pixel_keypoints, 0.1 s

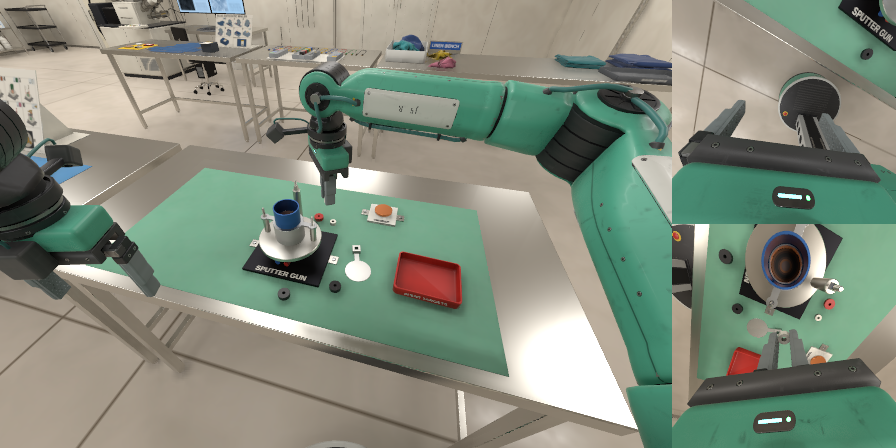R -17 -60 561, -1 74 67, -32 -64 70, 17. L -307 83 347, 0 74 68, 100 -2 2, 110. Camera 504, 0 -74 -68

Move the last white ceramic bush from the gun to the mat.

R507394588506470587505461565 L199490503319589503219593502
